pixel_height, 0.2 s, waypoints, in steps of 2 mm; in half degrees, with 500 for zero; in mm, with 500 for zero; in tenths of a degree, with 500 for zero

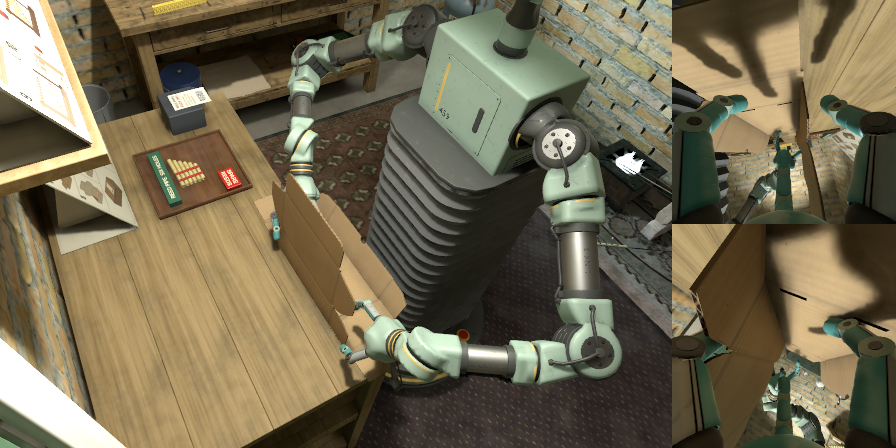R -18 1003 727, 4 60 -80, 99 8 11, 102, tips 0 -60 147, 49 29 147, -51 30 147. L 127 991 462, -37 76 53, -67 17 -72, 91, tips 0 54 147, 47 -27 147, -46 -27 147. Base. Camera 1860, 6 79 61, 100 -7 0

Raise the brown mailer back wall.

R300236423502500502515t500504500i528502495m500500500 L357330433499501502501t500500500i500500500m499501500 B500500500
